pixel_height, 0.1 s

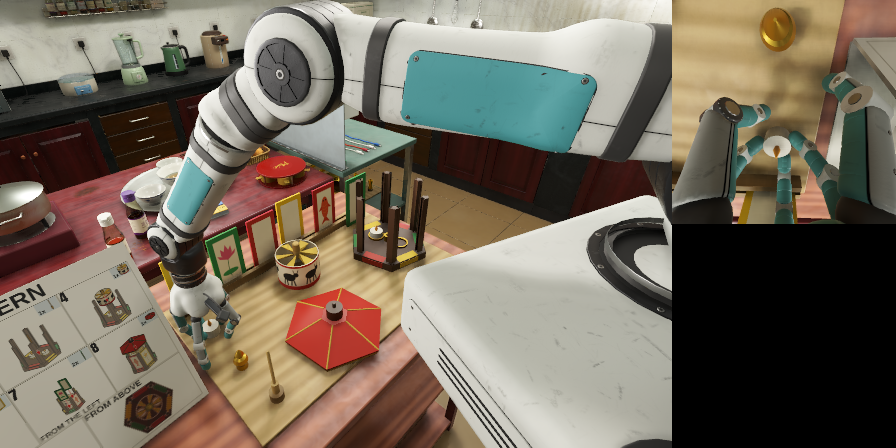R -286 610 512, 0 100 0, -99 0 13, 44, tips 0 -39 147, 74 -24 147, 8 11 149, -21 30 147, -32 -11 147. Base. Camera 642, -2 56 83, 100 3 0

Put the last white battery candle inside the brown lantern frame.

R208325047500502500498t500500500i503499500m497498498r500500500l503502499 B500500500
